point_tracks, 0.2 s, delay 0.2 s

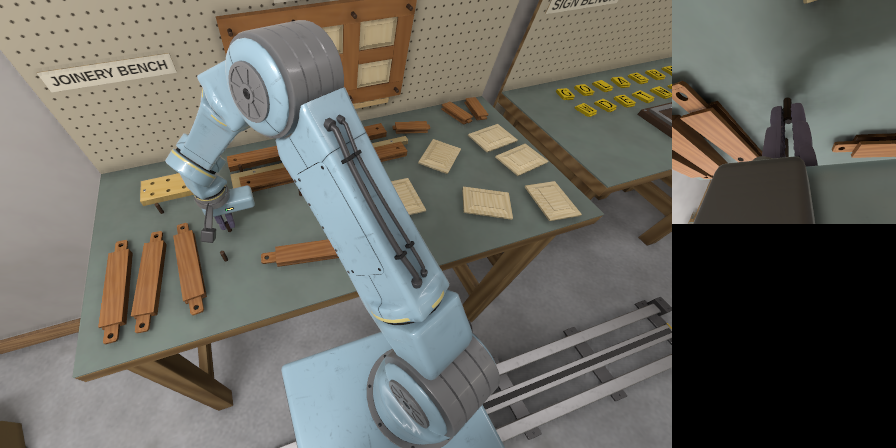R -256 -1 750, 0 60 80, 95 -25 19, 8. Base. Camera 634, 0 -59 -80
0: (208.0, 187.1, 0.654)
1: (217.9, 224.3, 0.747)
2: (230.2, 221.2, 0.753)
base: (0.000, 0.000, 0.000)

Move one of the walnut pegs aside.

0: (208.1, 187.1, 0.654)
1: (215.5, 224.9, 0.746)
2: (232.7, 220.6, 0.754)
